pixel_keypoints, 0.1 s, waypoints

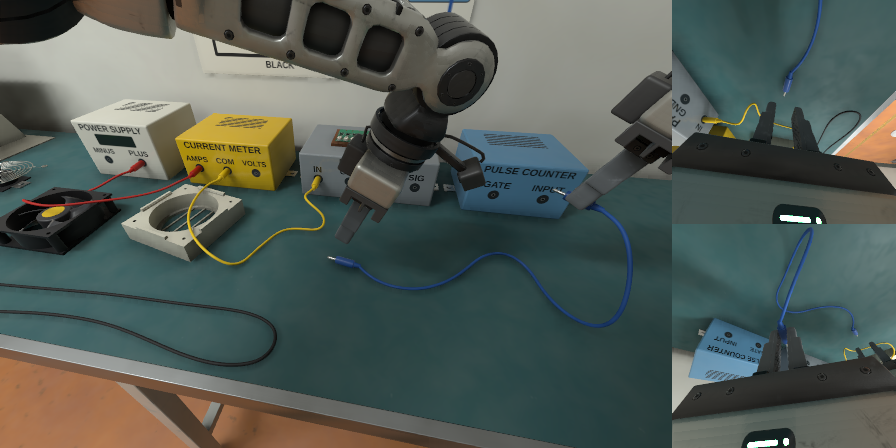R 279 -34 320, -19 58 79, -78 40 -48, 11. L 18 2 380, -34 63 69, -37 59 -72, 24. Base. Head 6 39. Camera 318, 0 -78 -63

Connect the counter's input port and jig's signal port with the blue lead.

R870304499750450491744459507 L552438575507547562517517557 B500500500 E498499
